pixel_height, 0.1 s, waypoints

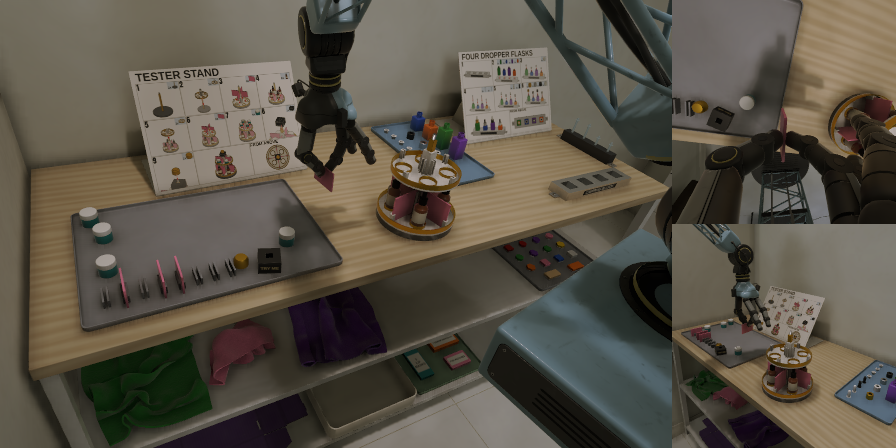R 26 488 856, 8 99 6, 81 -11 58, 0, tips 0 -12 175, 30 95 176, 0 10 177, -30 102 174. Camera 684, 6 60 80, 99 -10 0

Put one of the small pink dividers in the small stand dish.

R357142228501493499501t500510496i500502499m500484492r500500500
